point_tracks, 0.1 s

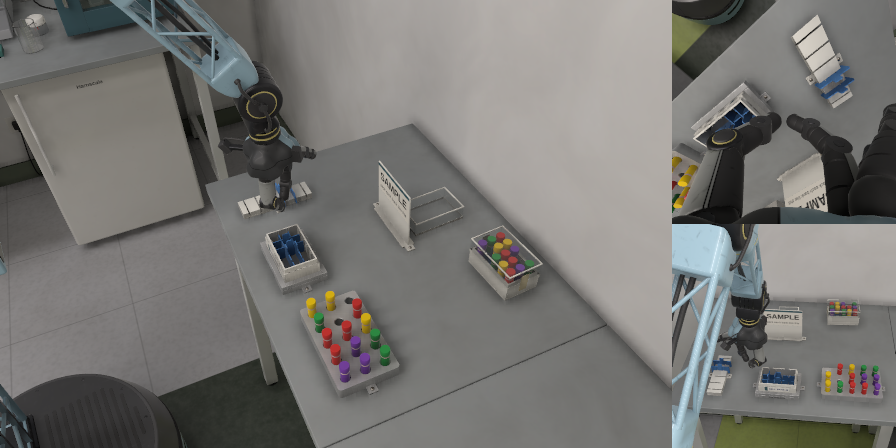R -115 -56 1247, 10 63 77, 27 -76 59, 6, tips 0 -16 176, 30 125 157, 0 14 178, -30 124 157. Base. Camera 910, -5 -73 -68
0: (269.9, 155.4, 1.154)
1: (278.1, 200.9, 1.239)
2: (282.1, 191.8, 1.254)
3: (0.000, -0.016, 0.176)
4: (0.030, 0.125, 0.157)
5: (0.000, 0.014, 0.178)
6: (-0.030, 0.124, 0.157)
base: (0.000, 0.000, 0.000)

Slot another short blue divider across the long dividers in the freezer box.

0: (267.4, 148.6, 1.170)
1: (276.1, 193.9, 1.255)
2: (281.7, 185.6, 1.269)
6: (-0.030, 0.124, 0.158)
